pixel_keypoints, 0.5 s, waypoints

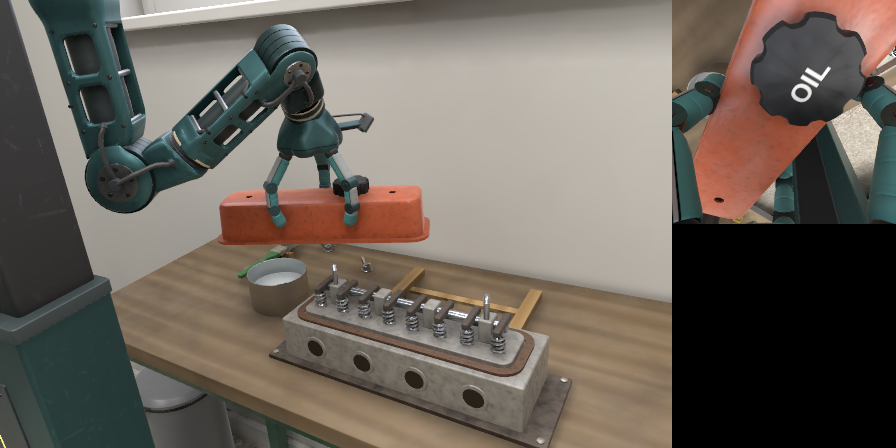R -27 -24 824, 10 92 37, -18 38 -91, 106, tips 0 -61 155, 53 30 154, -53 31 153. Base. Camera 498, -10 -92 -37

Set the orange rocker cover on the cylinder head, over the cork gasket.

R551387315575497319537547336t500530498i483490499m517490499 B500500500
